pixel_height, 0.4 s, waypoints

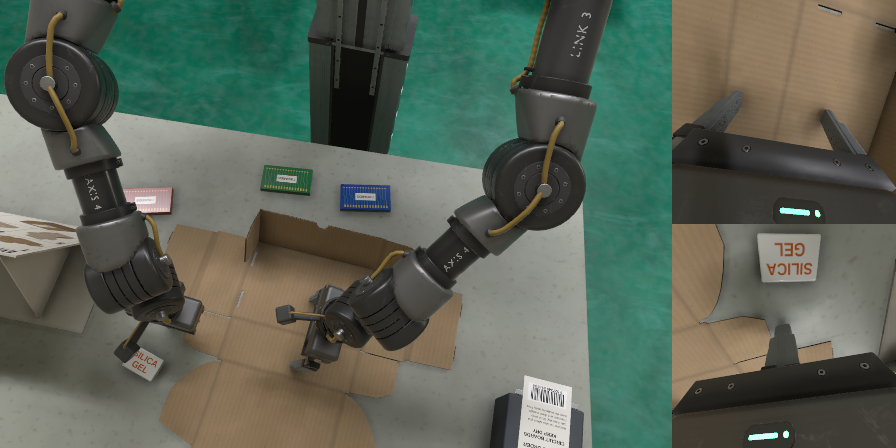R -256 921 241, -12 99 3, -96 -12 25, 0. L -22 926 227, -37 92 10, 25 0 97, 110. Base. Camera 943, 3 90 43, 100 -3 0

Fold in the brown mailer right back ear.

R174324017500500500500 L307331007500500499501
